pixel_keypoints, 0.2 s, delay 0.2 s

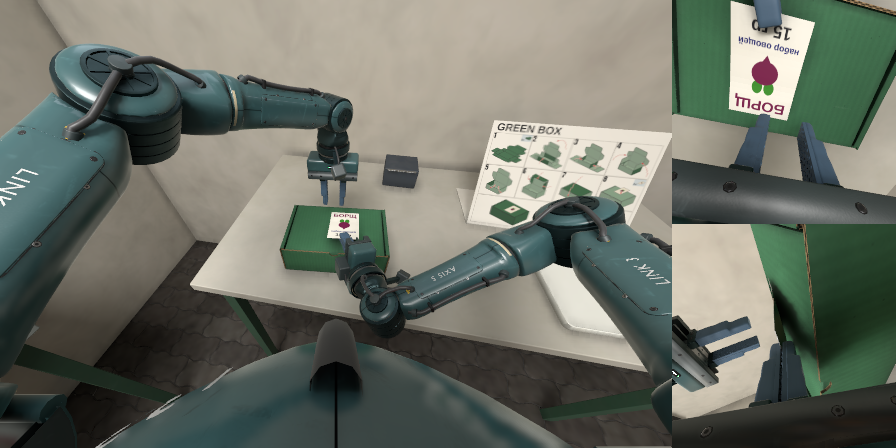R 21 35 529, -26 -51 82, -2 85 53, 0. L -6 -63 573, 0 71 71, -100 -7 7, 30. Base. Head 0 45. Camera 504, 0 -71 -71

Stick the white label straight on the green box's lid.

R526575506508516503508529510 L509427561499482552517484553 B500500500
